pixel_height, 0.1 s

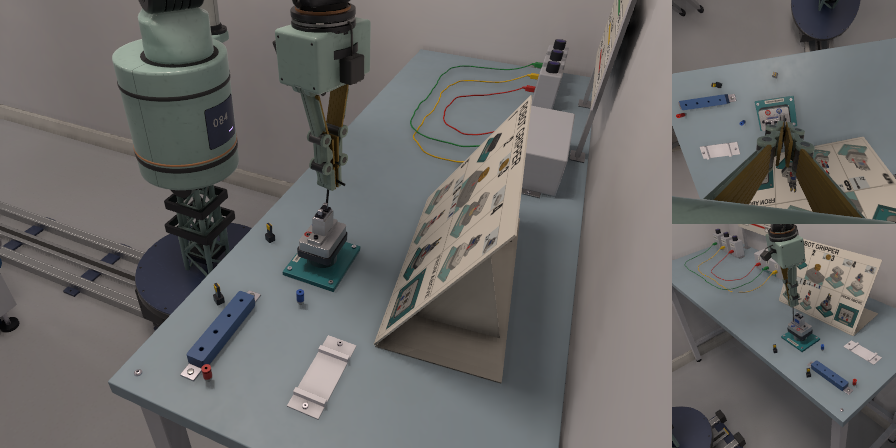R -1 455 720, 5 100 -4, 64 0 76, 3. Camera 629, 1 61 79, 100 -2 0

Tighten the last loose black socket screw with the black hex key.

R329174173501537501497
